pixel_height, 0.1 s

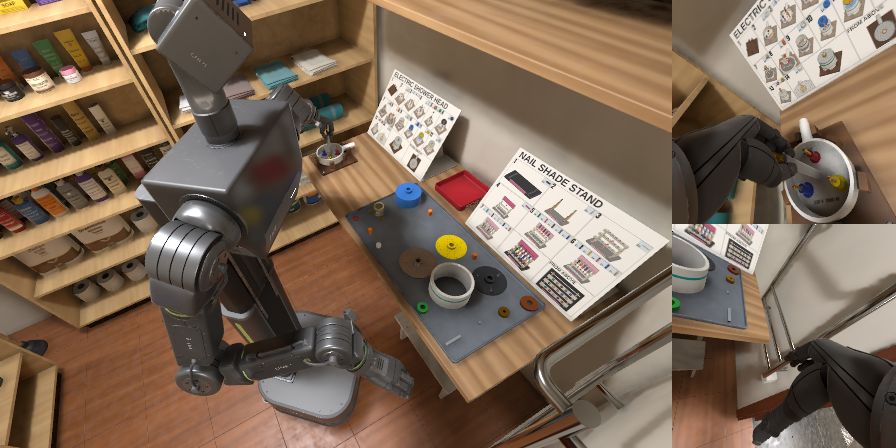R 25 786 222, 0 100 0, 96 0 -27, 81, tips 13 -10 103, 18 89 104, 3 90 105, -11 90 102, -24 88 86. L -126 798 1178, -1 100 -1, -69 -2 -72, 5, tips 13 -31 104, 20 -49 105, 4 -49 105, -8 -33 52, -17 -33 46. Base. Camera 925, -8 75 65, 99 11 0

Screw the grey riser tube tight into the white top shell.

R385374139500500500500t500500500 L327136127500568499495t501480491i498511495m500511494r500500499l500500498 B500500500
